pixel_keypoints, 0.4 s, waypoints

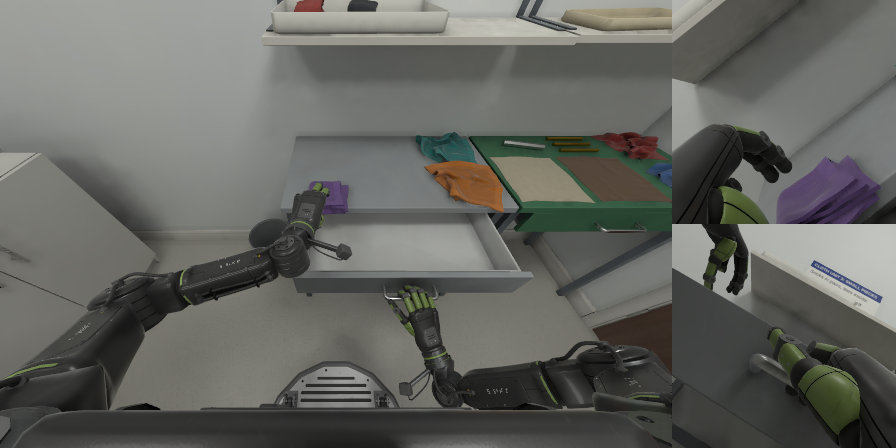R 183 217 641, -28 -40 87, -12 -89 -45, 0, tips 64 96 80, 23 80 105, 4 84 111, -13 79 105, -31 68 91. L -39 -44 623, 11 -3 99, -13 99 4, 65, tips 15 -7 124, 24 -87 125, 7 -87 125, -10 -40 66, -21 -39 59. Base. Head 0 50. Camera 1281, 0 -64 -77

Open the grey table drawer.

R590662495563614495563606494t500500499i500495497m500500500r500500500l500500500 L478473517484499515488451512t500502500i500499500m500498500r500500500l500500499
